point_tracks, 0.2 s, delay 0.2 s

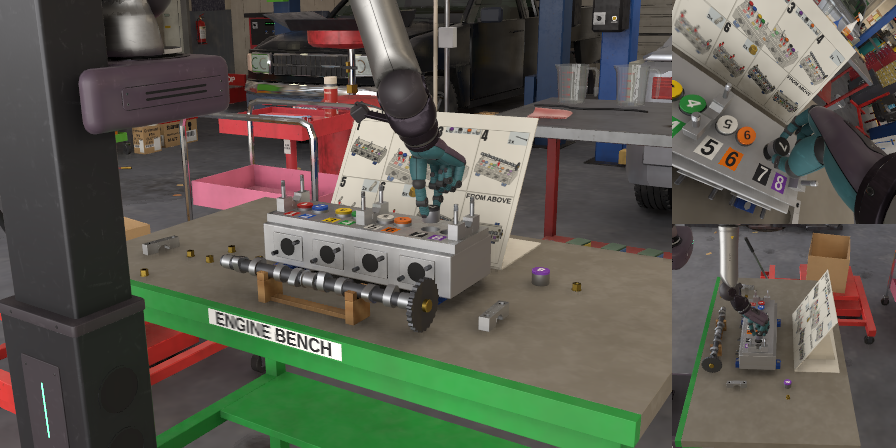R 162 -30 1384, 3 96 27, 59 -23 77, 14, tips 15 27 124, 16 68 125, 7 45 62, -10 43 56, -22 41 51. Base. Camera 499, -3 -96 -27
0: (429.9, 136.4, 1.351)
1: (424.5, 207.9, 1.370)
2: (434.5, 203.5, 1.397)
3: (0.015, 0.027, 0.124)
4: (0.016, 0.068, 0.125)
5: (0.007, 0.045, 0.062)
6: (-0.010, 0.043, 0.056)
7: (-0.022, 0.041, 0.051)
base: (0.000, 0.000, 0.000)

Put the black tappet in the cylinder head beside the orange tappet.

0: (429.5, 142.7, 1.351)
1: (426.3, 213.1, 1.376)
2: (432.1, 210.5, 1.392)
3: (0.016, 0.037, 0.122)
4: (0.016, 0.057, 0.122)
5: (0.007, 0.046, 0.062)
6: (-0.011, 0.043, 0.056)
7: (-0.021, 0.040, 0.051)
